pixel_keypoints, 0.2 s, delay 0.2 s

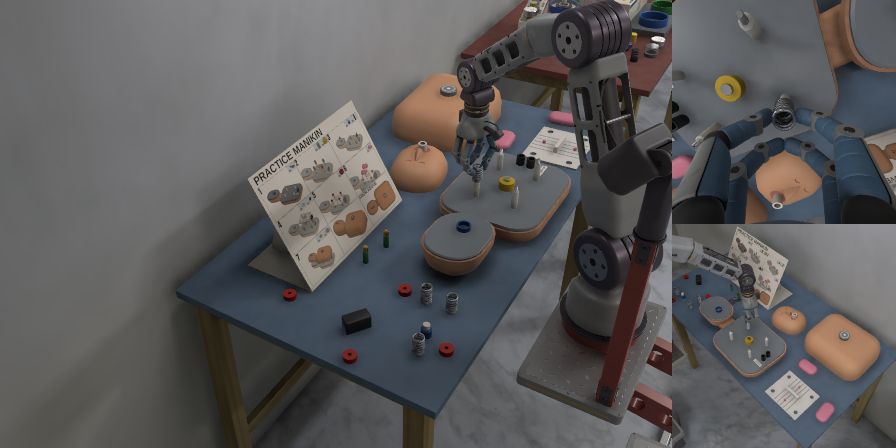R 346 -150 1804, 6 79 61, -83 38 -41, 21, tips 18 -18 147, 18 19 147, -18 7 142, -18 -6 142. Base. Camera 1108, -5 -80 -60

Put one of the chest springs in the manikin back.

R637356505638415503631420507t500512496i500482494m500497498r500504498 B500500500
